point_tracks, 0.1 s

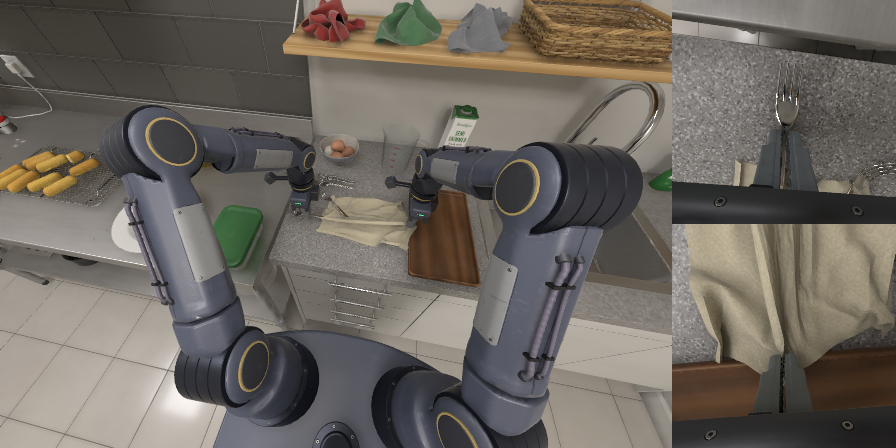R 224 -4 735, 0 59 81, 19 -79 58, 2. L -92 -36 773, 0 59 81, 14 -80 59, 5. Base. Head 11 54. Camera 635, 0 -59 -81
0: (420.9, 194.2, 0.639)
1: (409.4, 224.5, 0.729)
2: (409.5, 218.8, 0.742)
10: (301.5, 184.2, 0.676)
11: (306.7, 208.5, 0.780)
12: (305.0, 214.5, 0.766)
base: (0.000, 0.000, 0.000)
head: (0.199, 0.937)

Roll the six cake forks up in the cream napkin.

0: (421.9, 194.3, 0.639)
1: (410.3, 224.3, 0.729)
2: (410.4, 219.1, 0.741)
10: (300.9, 184.0, 0.677)
11: (306.0, 208.5, 0.780)
12: (304.5, 214.0, 0.767)
